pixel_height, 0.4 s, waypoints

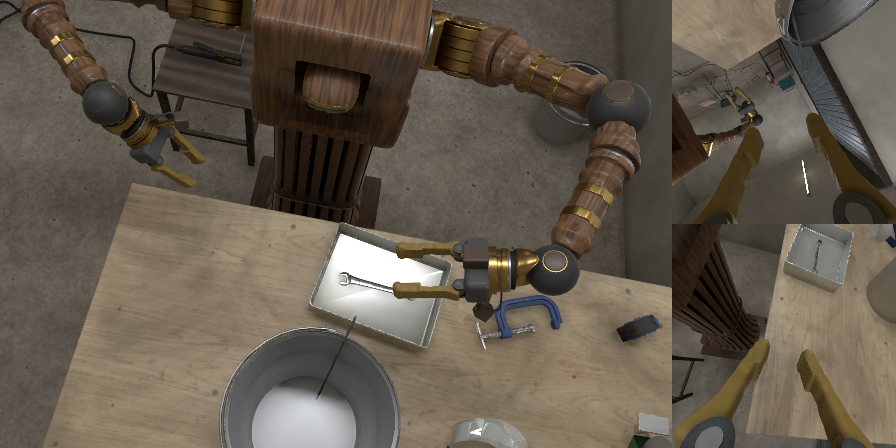R -172 1057 554, 60 79 -14, -23 0 -97, 36. L 190 849 293, -95 31 7, -15 -25 -96, 55. Camera 1253, 9 92 39, 99 -10 0

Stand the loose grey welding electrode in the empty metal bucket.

R190168196 L406266407500500500500
